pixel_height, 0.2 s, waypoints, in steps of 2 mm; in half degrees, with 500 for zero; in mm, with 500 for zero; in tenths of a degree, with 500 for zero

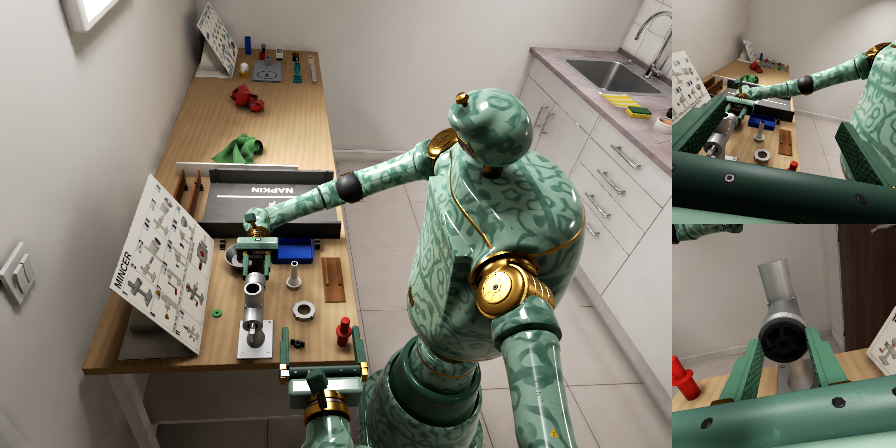R -136 869 799, 9 1 -100, -100 0 -9, 43. L 27 647 464, -9 0 100, 100 0 9, 110. Base. Camera 1811, 5 65 76, 100 -8 0

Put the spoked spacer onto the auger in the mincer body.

R255274471500500500490 L320334582 B500500500
